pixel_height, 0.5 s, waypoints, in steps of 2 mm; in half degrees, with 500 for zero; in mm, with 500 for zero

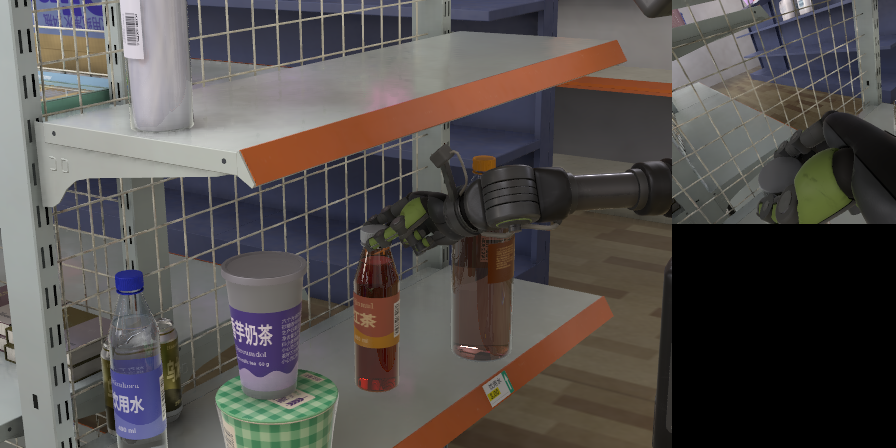R 44 442 1409, -85 52 4, 5 0 100, 35, tips 16 23 113, 26 75 114, 6 73 114, -12 48 55, -26 45 51. Camera 1233, -1 29 96, 100 2 0

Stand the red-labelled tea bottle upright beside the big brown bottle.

R431229394500520499485t504517496i499493499m500495499r500500500l500500500
